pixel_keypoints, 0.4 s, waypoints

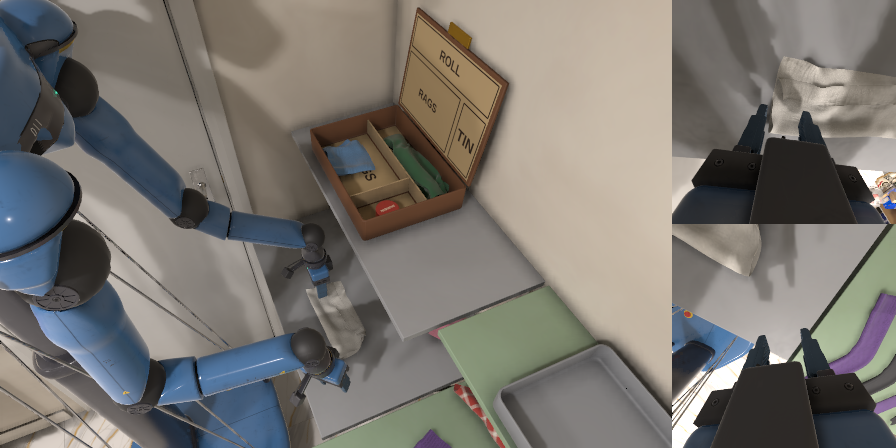R -2 378 1108, 25 58 78, 89 18 -42, 46. L -50 188 1383, 7 69 72, 35 66 -66, 47. Base. Camera 1196, -5 -65 -75

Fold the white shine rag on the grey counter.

R485708500486726500511740500 L479557510487605512481585507 B500500500
